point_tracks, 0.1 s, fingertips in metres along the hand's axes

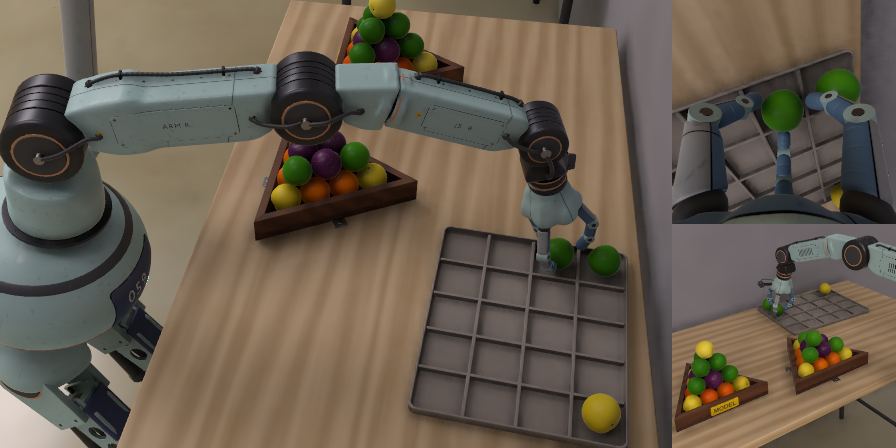R 369 39 1487, 28 68 68, 51 50 -71, 57, tips 0 -36 146, 31 18 146, -32 18 147. Base. Camera 1113, 0 -71 -70
0: (549.1, 195.4, 1.406)
1: (542.0, 234.7, 1.514)
2: (573.4, 258.5, 1.460)
3 thumb: (0.000, -0.036, 0.146)
4 index: (0.031, 0.018, 0.146)
5 middle: (-0.032, 0.018, 0.147)
base: (0.000, 0.000, 0.000)

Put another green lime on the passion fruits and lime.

0: (548.9, 197.7, 1.409)
1: (543.8, 238.1, 1.514)
2: (571.3, 259.0, 1.467)
3 thumb: (0.000, -0.032, 0.146)
4 index: (0.027, 0.016, 0.146)
5 middle: (-0.028, 0.016, 0.147)
